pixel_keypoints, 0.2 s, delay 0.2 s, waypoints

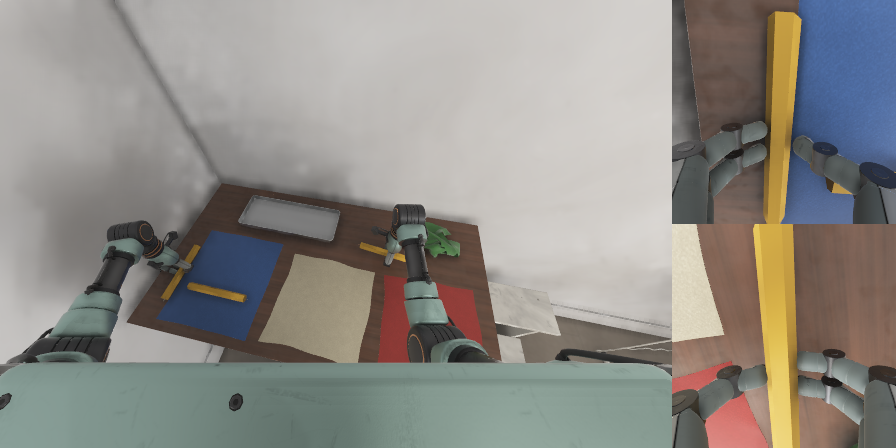R 185 110 799, -4 55 83, 35 -77 53, 20, tips 0 -21 129, 12 16 130, -12 16 130. L -535 159 781, 0 56 83, 98 16 -10, 23, tips 0 17 137, 12 -23 142, -12 -23 142. Base. Head 0 55. Camera 1558, 1 -56 -83

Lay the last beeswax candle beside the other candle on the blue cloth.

R560519500549548505552539496t500502499i500498499m500497499 L322543502348567502342565500t500495490i500514484m500513484 B500500500 E500500
